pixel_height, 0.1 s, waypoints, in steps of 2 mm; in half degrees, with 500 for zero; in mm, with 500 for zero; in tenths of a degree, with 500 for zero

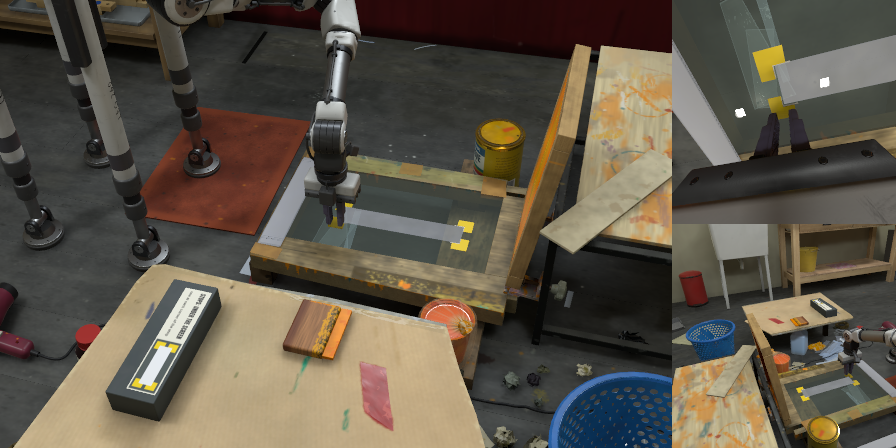R -65 1237 1342, 1 100 0, 95 -1 -30, 15. Base. Camera 1359, -3 68 73, 100 5 0

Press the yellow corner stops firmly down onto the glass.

R334221055499501499500 B500500500
